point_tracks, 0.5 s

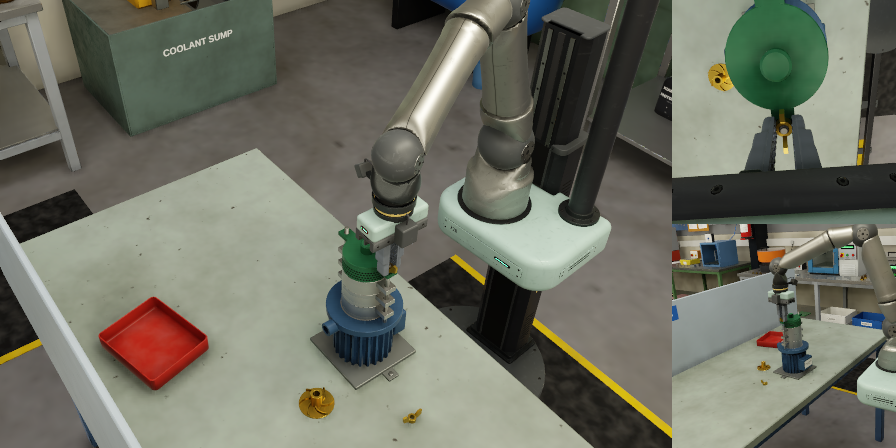R 88 67 1195, -1 75 66, 81 -38 44, 14. Base. Camera 1117, 1 -75 -66
0: (392.3, 208.6, 1.116)
1: (379.8, 267.5, 1.188)
2: (395.8, 259.2, 1.203)
base: (0.000, 0.000, 0.000)

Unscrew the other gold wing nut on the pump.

0: (392.1, 208.5, 1.116)
1: (386.0, 267.3, 1.188)
2: (389.6, 259.4, 1.202)
